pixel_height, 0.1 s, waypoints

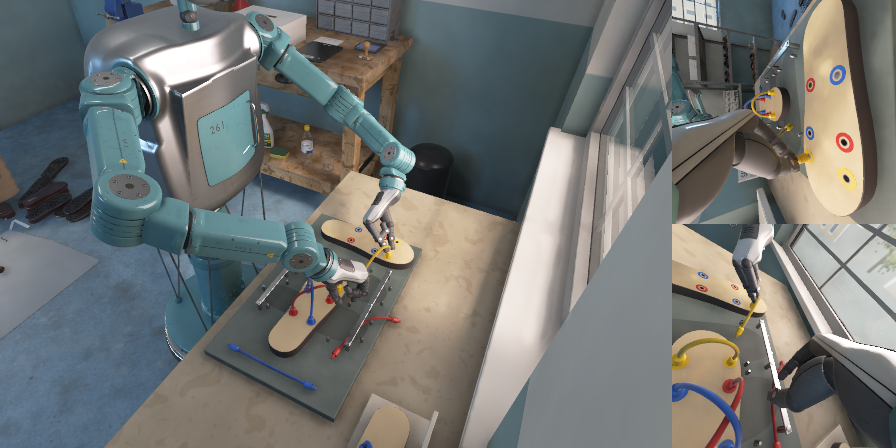R 47 720 588, 0 100 0, 95 0 30, 9, tips 15 30 125, 15 64 125, 7 43 74. L 154 739 774, 38 77 -52, 84 -5 54, 0, tips 17 -37 126, 19 -53 126, 7 -45 63. Base. Camera 817, 2 65 76, 100 -3 0

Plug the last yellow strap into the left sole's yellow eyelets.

R346298097500500500499t500500500i500500500m500500499 L387248066526500519501t500476491i502521491m500500500 B500499500
